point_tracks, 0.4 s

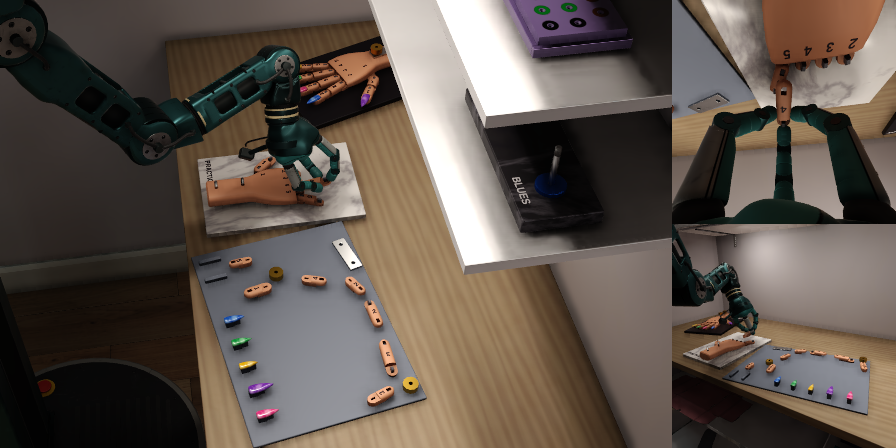R -28 -86 1911, 44 57 69, 41 -81 41, 18, tips 0 -18 152, 14 8 152, -15 9 152. Base. Camera 1389, 0 -70 -72
0: (289.2, 135.9, 1.828)
1: (315.5, 184.9, 1.903)
2: (324.1, 168.8, 1.919)
3: (0.000, -0.018, 0.152)
4: (0.014, 0.008, 0.152)
5: (-0.015, 0.009, 0.152)
base: (0.000, 0.000, 0.000)

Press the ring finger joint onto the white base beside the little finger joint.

0: (298.8, 131.1, 1.862)
1: (316.3, 181.4, 1.939)
2: (321.9, 173.0, 1.950)
3: (0.000, -0.012, 0.150)
4: (0.008, 0.001, 0.148)
5: (-0.013, 0.007, 0.151)
